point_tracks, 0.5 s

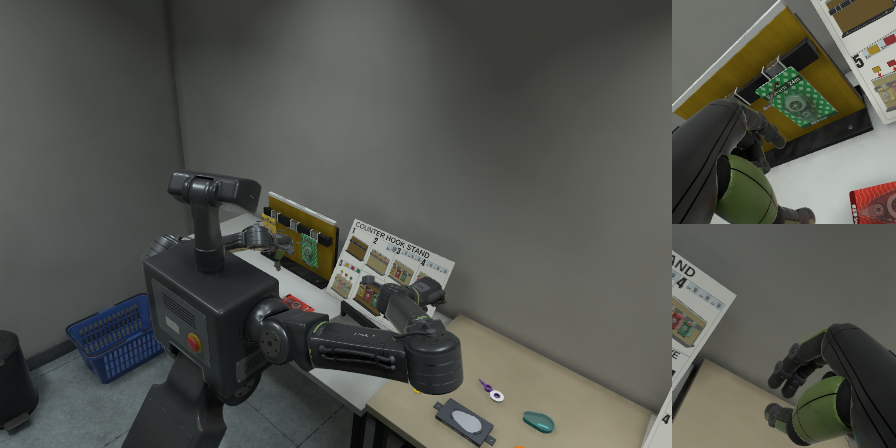R 248 217 1250, 31 62 72, 66 -69 30, 11, tips 15 34 124, 24 60 126, 6 60 125, -10 40 66, -21 39 60. L -178 123 1597, 0 72 69, -43 63 -65, 42, tips 15 -7 124, 15 -86 126, 6 -44 74, -10 -40 66, -22 -39 60. Base. Camera 1829, 5 -88 -47
0: (418.6, 280.1, 1.164)
1: (423.2, 307.8, 1.246)
2: (430.2, 299.2, 1.255)
3: (0.015, 0.034, 0.124)
4: (0.024, 0.060, 0.126)
5: (0.006, 0.060, 0.125)
6: (-0.010, 0.040, 0.066)
7: (-0.021, 0.039, 0.060)
10: (280.4, 234.1, 1.514)
11: (278.7, 264.8, 1.577)
12: (287.8, 252.5, 1.617)
13: (0.015, -0.007, 0.124)
14: (0.015, -0.086, 0.126)
15: (0.006, -0.044, 0.074)
16: (-0.010, -0.040, 0.066)
17: (-0.022, -0.039, 0.060)
base: (0.000, 0.000, 0.000)

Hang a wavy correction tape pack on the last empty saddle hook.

0: (418.4, 280.2, 1.163)
1: (423.1, 308.0, 1.245)
2: (430.1, 299.3, 1.255)
4: (0.024, 0.061, 0.126)
7: (-0.021, 0.039, 0.059)
10: (294.2, 254.4, 1.546)
11: (284.3, 282.2, 1.607)
12: (295.4, 272.1, 1.648)
14: (0.016, -0.086, 0.126)
17: (-0.021, -0.039, 0.060)
